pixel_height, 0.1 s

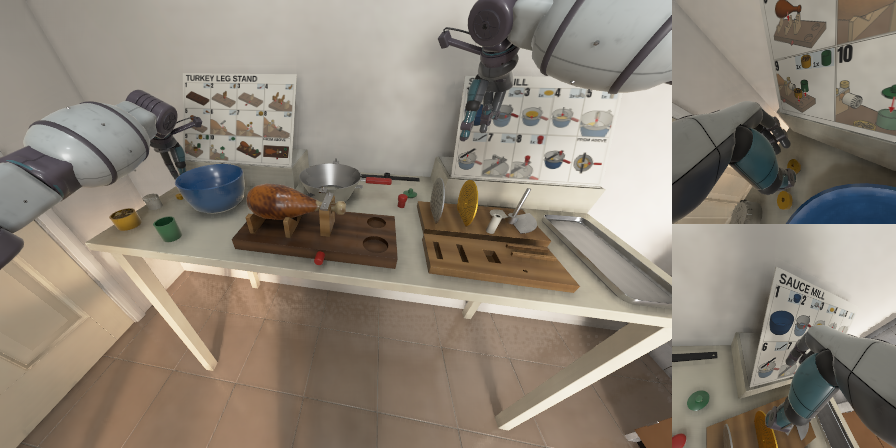R 369 151 624, 1 100 -1, 77 0 64, 59, tips 21 4 153, 21 112 155, 9 54 93. L -543 336 735, 0 100 0, 72 0 -70, 38, tips 21 -29 153, 34 -87 154, 9 -87 154. Base. Head 0 36. Camera 393, 0 59 80, 100 0 0

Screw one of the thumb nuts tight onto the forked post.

R475128242500500500499t500500500i500500500m500500499 L181176055500500500499t500500500 B500500500 E500500
